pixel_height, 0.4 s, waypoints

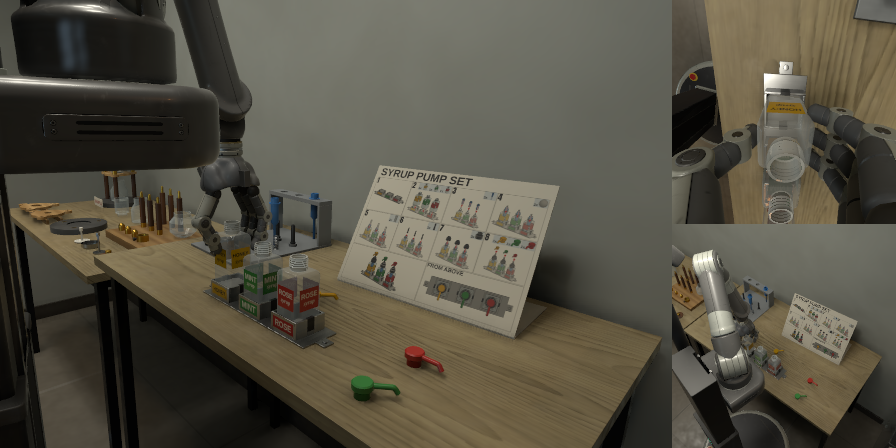R -207 258 900, 3 100 0, 70 -2 71, 52, tips 0 -38 175, 30 35 178, 0 38 178, -30 35 178. Base. Camera 381, 1 23 97, 100 -3 0

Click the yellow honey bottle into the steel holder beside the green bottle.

R231246110500500500485t500520495i500491498m500486497r500490498
